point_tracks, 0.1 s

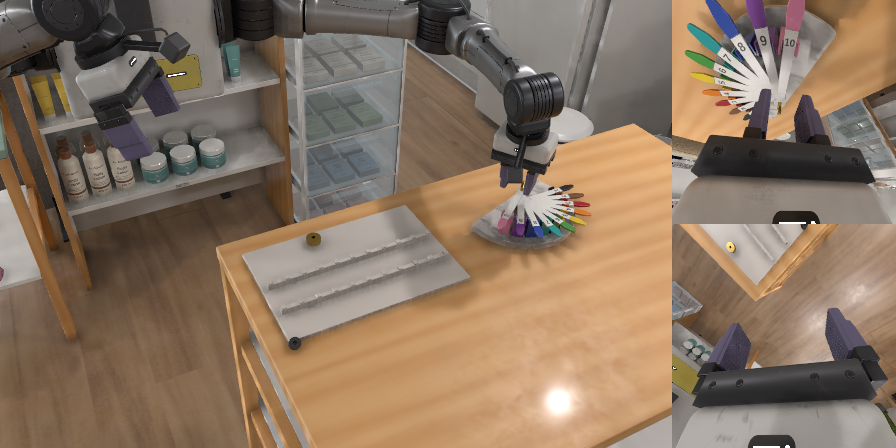R -240 -127 835, 34 74 58, -14 65 -75, 94. L 324 -77 1145, 7 70 71, -85 -34 41, 32. Base. Camera 768, 0 -77 -64
0: (97.9, 41.3, 0.765)
1: (163.9, 102.4, 0.877)
2: (133.0, 150.0, 0.793)
10: (527.3, 124.5, 1.060)
11: (503.6, 174.9, 1.156)
12: (531.7, 183.9, 1.134)
base: (0.000, 0.000, 0.000)

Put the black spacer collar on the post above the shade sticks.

0: (97.7, 41.3, 0.765)
1: (163.7, 102.4, 0.877)
2: (132.7, 150.0, 0.792)
10: (510.4, 131.0, 1.037)
11: (490.9, 182.1, 1.133)
12: (516.9, 193.8, 1.105)
